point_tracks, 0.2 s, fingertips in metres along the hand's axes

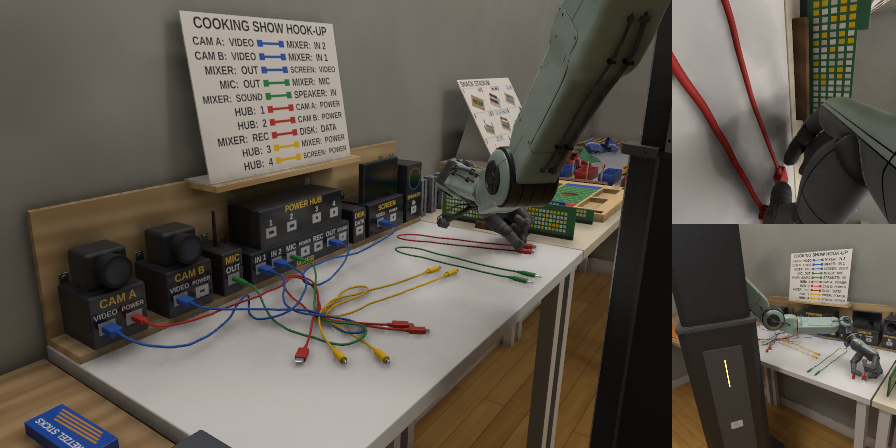R 462 51 1344, 66 74 -13, 43 -23 87, 12, tips 22 34 128, 23 78 131, 8 53 90, -13 49 80. Base. Camera 426, -1 -96 -27
0: (490.6, 207.7, 1.360)
1: (524.1, 245.8, 1.330)
2: (525.8, 242.3, 1.358)
3 thumb: (0.022, 0.034, 0.128)
4 index: (0.023, 0.078, 0.131)
5 middle: (0.008, 0.053, 0.090)
6 ring: (-0.013, 0.049, 0.080)
base: (0.000, 0.000, 0.000)

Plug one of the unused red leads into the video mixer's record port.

0: (490.6, 207.8, 1.360)
1: (524.3, 245.5, 1.333)
2: (525.7, 242.7, 1.355)
3 thumb: (0.022, 0.038, 0.128)
4 index: (0.024, 0.073, 0.131)
